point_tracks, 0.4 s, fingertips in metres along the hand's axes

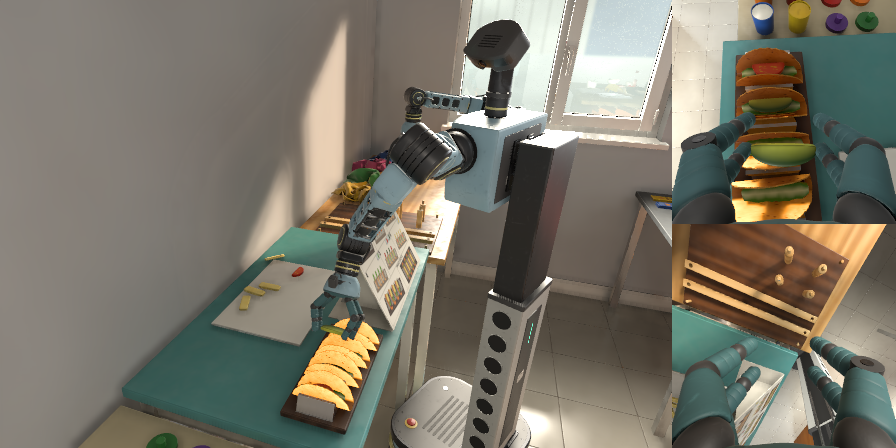R 283 -260 1724, -1 91 41, 100 -2 7, 53, tips 19 -35 131, 19 35 131, -19 35 131, -19 -35 131. L -7 251 1073, -23 97 -10, -91 -18 36, 59, tips 19 38 131, 19 -38 131, -19 -44 131, -19 43 131. Base. Camera 1629, 1 -91 -42
0: (411.7, 123.7, 1.675)
1: (399.6, 155.2, 1.722)
2: (418.5, 155.1, 1.727)
3 thumb: (0.019, -0.035, 0.131)
4 index: (0.019, 0.035, 0.131)
5 middle: (-0.019, 0.035, 0.131)
6 ring: (-0.019, -0.035, 0.131)
10: (343.5, 279.0, 1.085)
11: (317.0, 324.1, 1.087)
12: (347.4, 333.0, 1.059)
13 thumb: (0.019, 0.038, 0.131)
14 index: (0.019, -0.038, 0.131)
15 middle: (-0.019, -0.044, 0.131)
16 ring: (-0.019, 0.043, 0.131)
base: (0.000, 0.000, 0.000)

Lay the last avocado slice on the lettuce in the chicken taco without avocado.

0: (411.5, 123.8, 1.675)
1: (399.5, 155.3, 1.722)
2: (418.4, 155.1, 1.727)
10: (347.9, 281.0, 1.079)
11: (322.9, 327.7, 1.076)
12: (354.5, 335.0, 1.053)
14 index: (0.019, -0.037, 0.131)
15 middle: (-0.019, -0.040, 0.131)
16 ring: (-0.019, 0.039, 0.131)
